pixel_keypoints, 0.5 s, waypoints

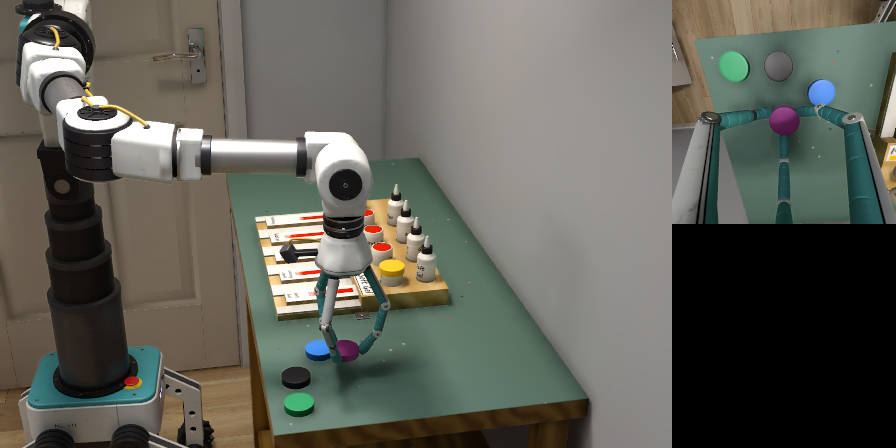R 12 193 1442, 1 90 43, 41 -39 82, 40, tips 0 -26 199, 23 13 199, -23 14 199. Base. Camera 842, -1 -90 -43

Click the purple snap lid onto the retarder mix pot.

R523468609514571612530556598t500510498i485494496m515492496 B500500500
